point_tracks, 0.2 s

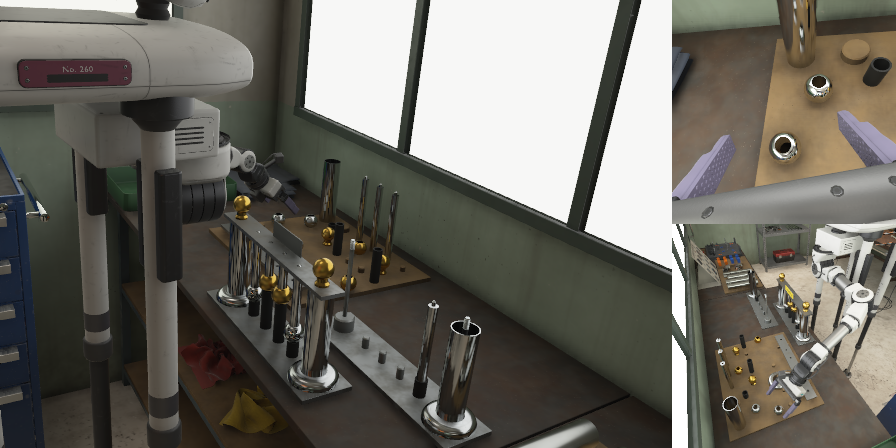R -163 -60 1950, 42 51 75, 72 31 -62, 109. Base. Camera 1563, 9 -93 -36
0: (259.1, 180.1, 1.861)
1: (265.4, 196.6, 1.990)
2: (294.8, 209.2, 1.910)
base: (0.000, 0.000, 0.000)

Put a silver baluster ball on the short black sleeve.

0: (257.6, 180.3, 1.863)
1: (263.8, 196.4, 1.994)
2: (293.3, 209.2, 1.914)
